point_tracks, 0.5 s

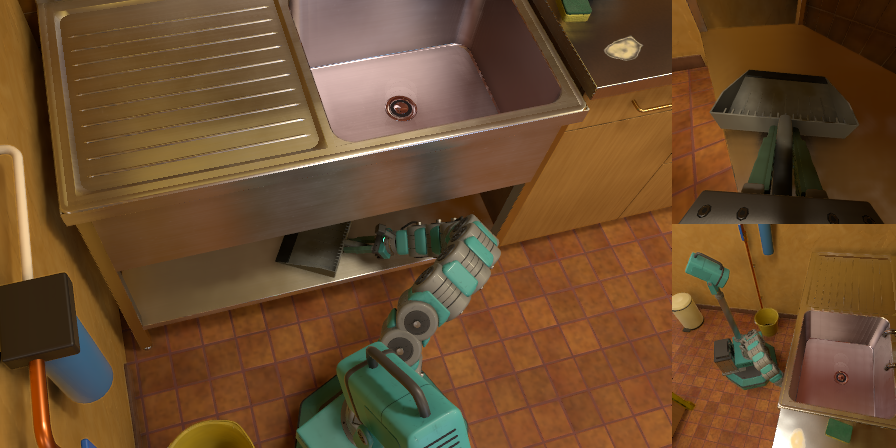R 39 63 2051, -82 7 57, 27 -83 49, 18. Camera 2045, 6 -49 -87
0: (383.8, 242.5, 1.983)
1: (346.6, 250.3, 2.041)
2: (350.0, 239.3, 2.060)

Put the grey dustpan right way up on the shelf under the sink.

0: (383.0, 242.8, 2.005)
1: (347.0, 247.6, 2.068)
2: (348.8, 241.8, 2.077)
